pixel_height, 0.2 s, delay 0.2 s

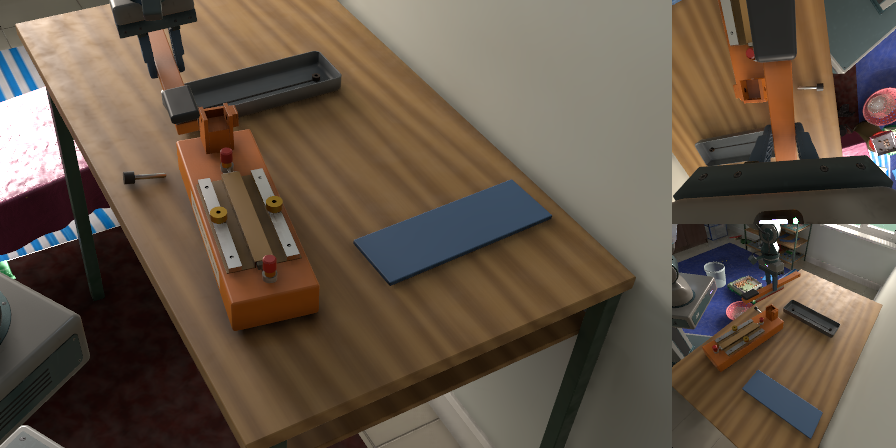R -224 727 1130, 9 100 3, -94 10 -32, 30. Base. Camera 909, 3 68 74, 100 -4 0

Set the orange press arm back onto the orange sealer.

R203104183501501495490 B500500500
